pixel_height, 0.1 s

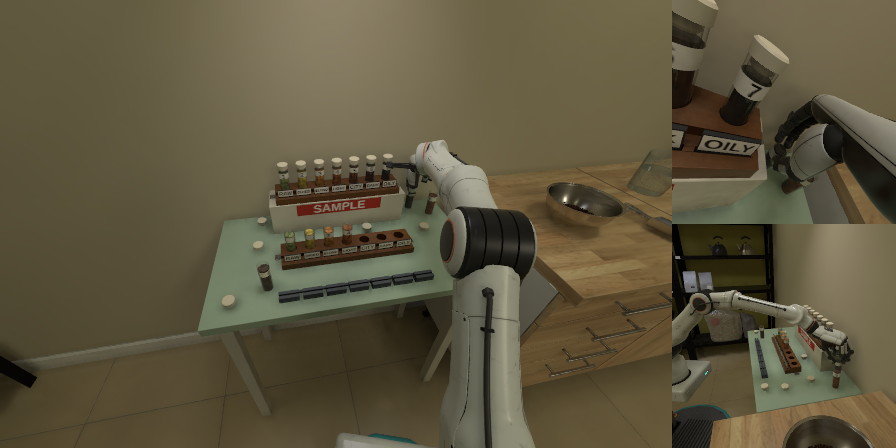R 292 515 870, 6 96 26, 24 -26 93, 24, tips 22 45 176, 34 90 178, 9 90 178, -14 57 89, -30 57 80. Base. Head 7 38. Camera 614, 0 62 78, 100 0 0

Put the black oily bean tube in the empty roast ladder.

R413184123500497500485t502521493i498490497m499489496r500500496l501501497 B500500500
